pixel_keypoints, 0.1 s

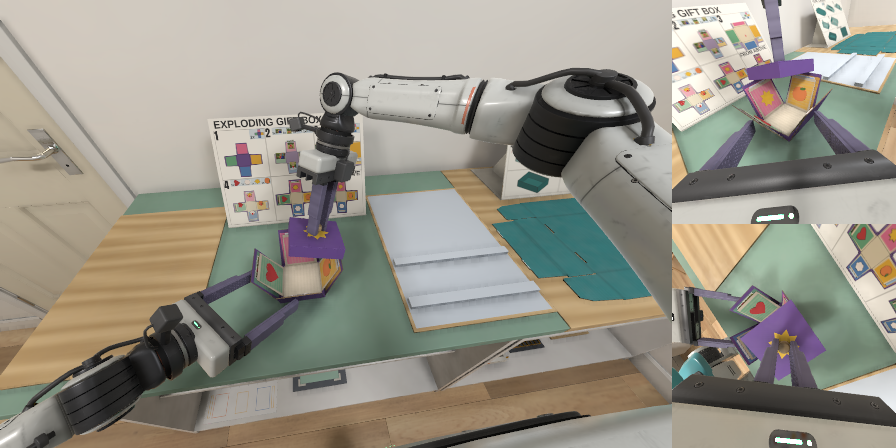R -42 6 517, -21 85 48, 56 -30 77, 20. L -135 138 486, 54 -23 81, 80 42 -42, 110. Base. Head -10 45. Camera 506, 0 -71 -71

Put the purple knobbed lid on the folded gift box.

R489426489475507499483500485 L381646500456622503416574498 B500500500
